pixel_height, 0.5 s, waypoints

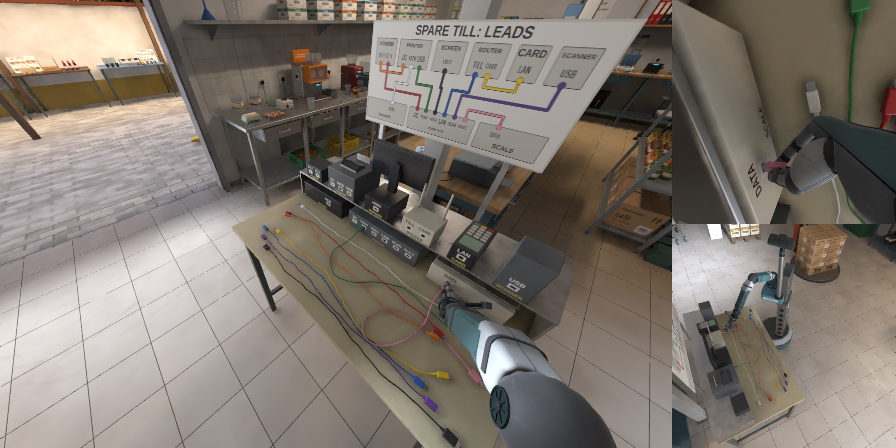R 399 718 450, 26 13 96, 8 98 -16, 0, tips 16 35 124, 16 55 126, 6 39 69. Base. Head 89 42. Camera 765, 0 67 74, 100 0 0

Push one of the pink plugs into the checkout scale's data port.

R446288045501501500500t502527488i506472486m500500500 B500500500
